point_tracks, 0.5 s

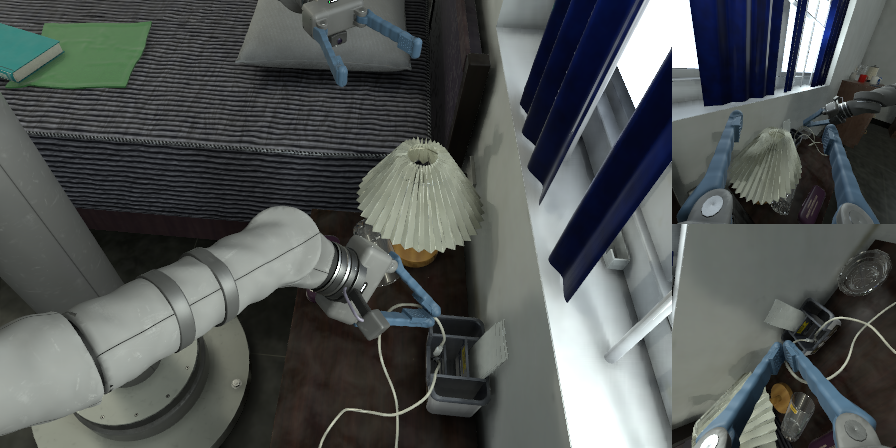R 125 122 682, 74 38 55, -52 85 10, 0. L 67 -255 767, 52 71 -47, -86 41 -31, 124. Camera 814, 0 -62 -78
0: (363.3, 283.7, 0.617)
1: (428.7, 304.9, 0.681)
2: (421.0, 316.9, 0.683)
10: (337.8, 19.6, 0.824)
11: (338.4, 74.2, 0.745)
12: (415.0, 45.4, 0.789)

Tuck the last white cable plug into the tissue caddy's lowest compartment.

0: (364.3, 289.5, 0.626)
1: (428.7, 310.0, 0.691)
2: (421.1, 321.8, 0.693)
